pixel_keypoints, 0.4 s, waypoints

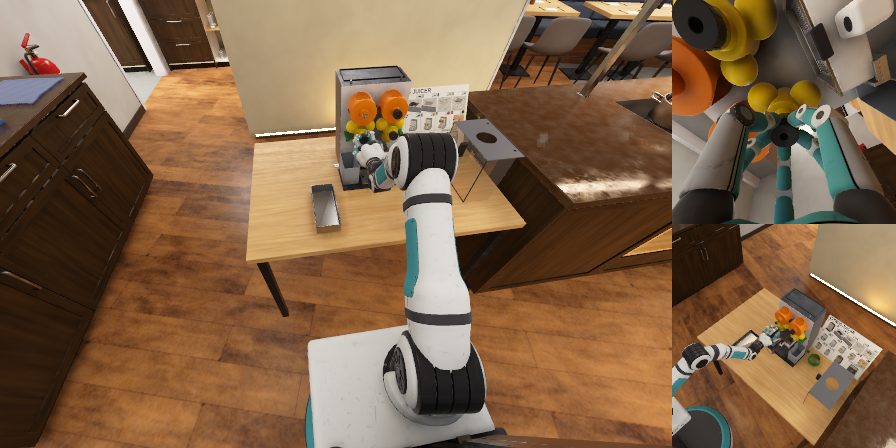R 115 -340 1019, -15 -78 61, -99 15 -5, 27, tips 0 -21 145, 20 -7 145, 13 18 145, -13 18 145, -20 -6 145. Base. Head -9 52. Camera 823, 0 -62 -78

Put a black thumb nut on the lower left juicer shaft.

R534401500530376509524370491t500519488i471514478m484474481r517471476l528514479 B500500500
